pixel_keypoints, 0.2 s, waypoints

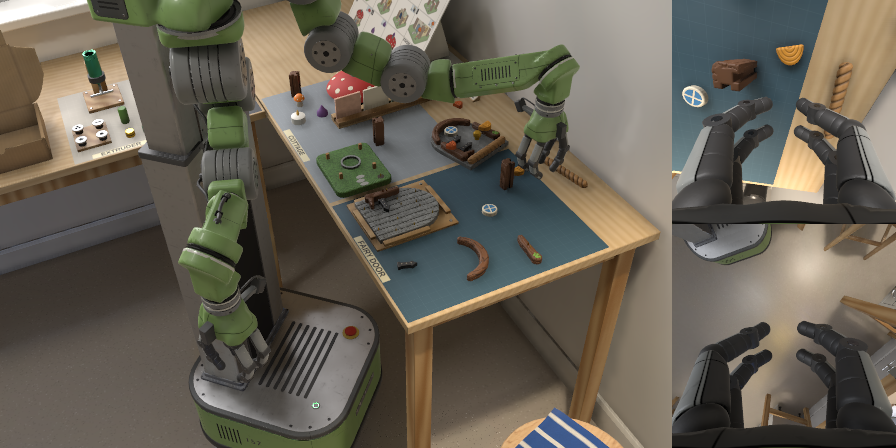R -165 233 1296, 7 74 67, 81 35 -47, 29, tips 18 -22 146, 18 23 147, -18 23 146, -18 -23 146. L 459 -130 1728, 6 74 67, 83 -41 38, 25, tips 18 21 147, 18 -21 147, -18 -21 146, -18 21 146. Base. Camera 1915, -7 -74 -67

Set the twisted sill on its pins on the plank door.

R390634500390694501414715499t500500500i500500500m500499500r500500500 L719336521721394521704407519t500500500i500501500m500500500r500500500 B500500500
